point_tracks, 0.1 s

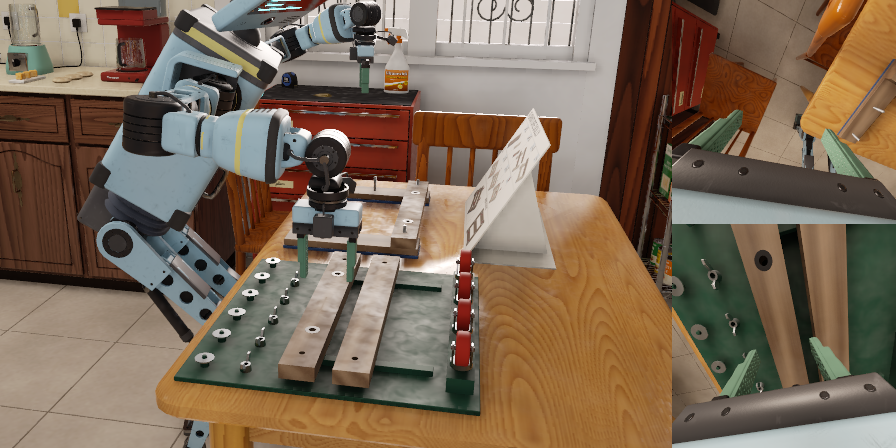R -15 82 1230, -1 94 33, 98 7 -17, 70. L 84 -416 2155, -1 94 33, 2 33 -94, 110. Base. Camera 1338, 2 -94 -33
0: (326.7, 204.1, 1.191)
1: (300.6, 268.4, 1.238)
2: (351.8, 272.8, 1.223)
10: (364.0, 44.0, 2.115)
11: (364.3, 88.3, 2.093)
12: (361.7, 81.7, 2.216)
base: (0.000, 0.000, 0.000)

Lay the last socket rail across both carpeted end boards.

0: (326.5, 208.9, 1.193)
1: (300.6, 273.0, 1.241)
2: (351.7, 277.3, 1.225)
10: (364.0, 44.1, 2.115)
11: (364.3, 88.4, 2.093)
12: (361.8, 81.8, 2.216)
